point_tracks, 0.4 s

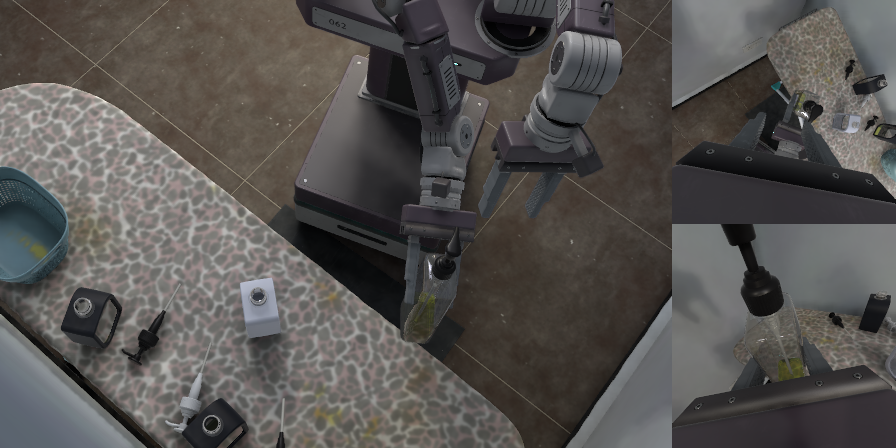R 148 118 1308, -12 99 -2, -99 -12 -9, 51. L 244 -25 1156, -17 62 77, -98 0 -22, 60. Camera 2107, 2 -40 -92
0: (436.7, 222.5, 1.310)
1: (449.8, 299.9, 1.311)
2: (406.2, 295.0, 1.304)
10: (539.6, 146.2, 1.064)
11: (482.2, 205.2, 1.147)
12: (535.0, 205.5, 1.164)

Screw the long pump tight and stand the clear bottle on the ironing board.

0: (395.5, 234.2, 1.301)
1: (396.2, 311.9, 1.312)
2: (356.0, 300.8, 1.317)
10: (539.6, 146.8, 1.064)
11: (482.2, 205.7, 1.147)
12: (535.0, 205.9, 1.164)
